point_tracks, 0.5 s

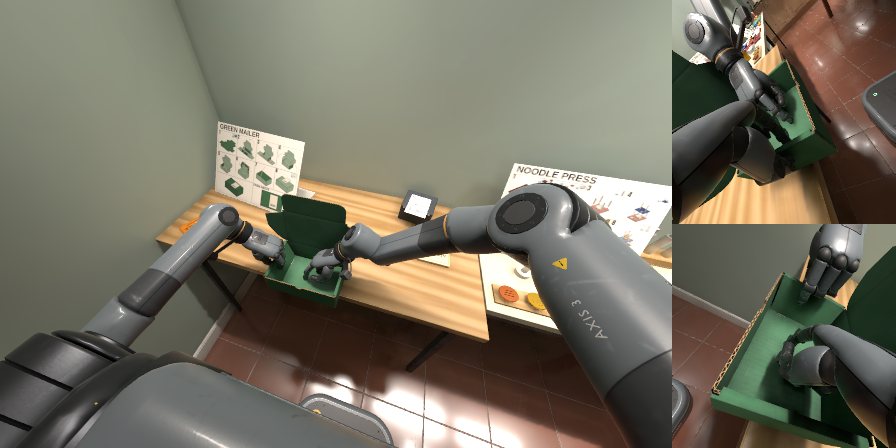R -35 180 704, 2 80 60, -91 -24 35, 0, tips 36 77 94, 29 109 121, 6 40 64, -13 38 60. L -190 124 700, 5 62 78, -99 -6 12, 1, tips 17 -36 122, 25 -63 124, 6 -44 68, -13 -41 61. Head 18 47. Camera 1453, 0 -68 -73
0: (321.7, 252.6, 0.632)
1: (326.6, 281.3, 0.700)
2: (321.0, 279.2, 0.707)
3: (0.036, 0.077, 0.094)
4: (0.029, 0.109, 0.121)
5: (0.006, 0.040, 0.064)
6: (-0.013, 0.038, 0.060)
10: (262.2, 241.5, 0.606)
11: (270.8, 262.4, 0.701)
12: (277.3, 263.0, 0.698)
13: (0.017, -0.036, 0.122)
14: (0.025, -0.063, 0.124)
15: (0.006, -0.044, 0.068)
16: (-0.013, -0.041, 0.061)
head: (0.312, 0.820)

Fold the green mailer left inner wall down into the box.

0: (318.7, 259.1, 0.618)
1: (326.4, 280.8, 0.705)
2: (320.7, 278.7, 0.711)
4: (0.028, 0.092, 0.125)
10: (262.4, 240.5, 0.604)
11: (271.7, 261.6, 0.700)
12: (278.9, 262.1, 0.697)
13: (0.017, -0.035, 0.122)
14: (0.025, -0.065, 0.124)
